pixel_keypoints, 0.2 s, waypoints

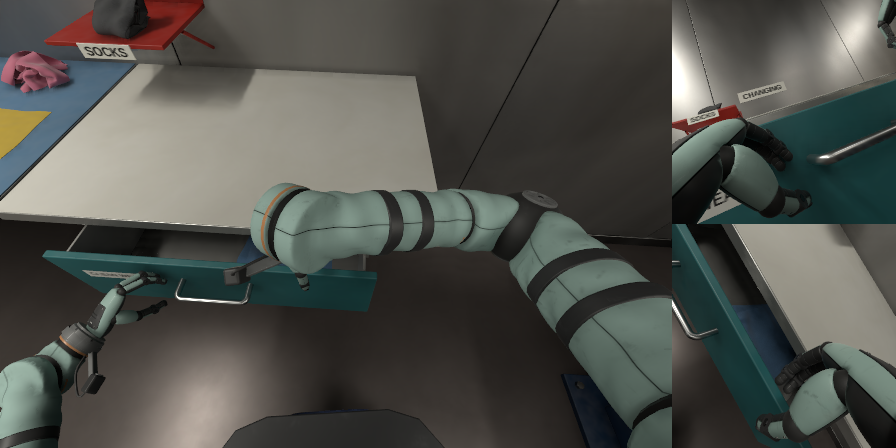R -53 79 461, 7 76 64, -18 -62 76, 34, tips 13 16 105, 18 62 105, 3 63 105. L -351 138 565, 61 -9 79, -6 99 16, 33, tips 13 -16 105, 18 -63 105, 4 -60 105. Base. Head -3 42. Camera 1287, 1 -59 -81

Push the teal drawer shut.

R454485502468592497465551505t500500500 L260596547333593541332552540t500500500i500499500m499492501 B500500500 E500500
